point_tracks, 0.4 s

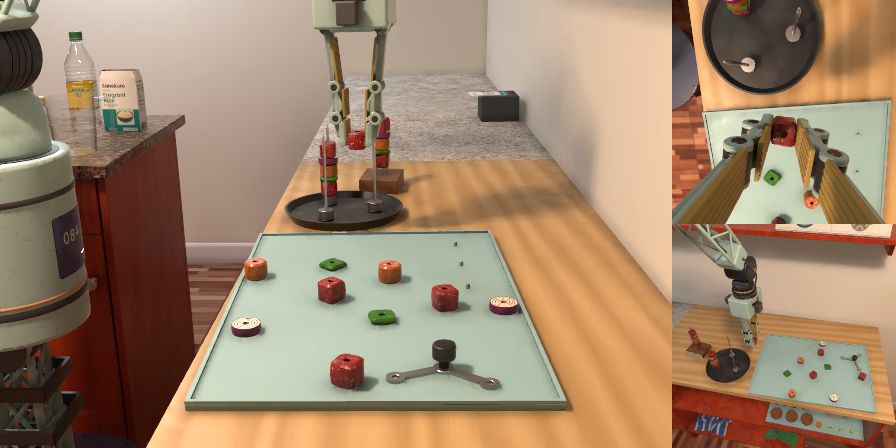R 35 -153 1298, 3 96 28, 97 4 -25, 29. Base. Camera 1308, -3 -95 -30
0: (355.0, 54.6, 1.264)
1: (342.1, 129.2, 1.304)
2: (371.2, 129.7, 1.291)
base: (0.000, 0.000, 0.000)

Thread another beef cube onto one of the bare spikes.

0: (366.9, 37.9, 1.349)
1: (354.8, 108.5, 1.387)
2: (381.4, 108.2, 1.382)
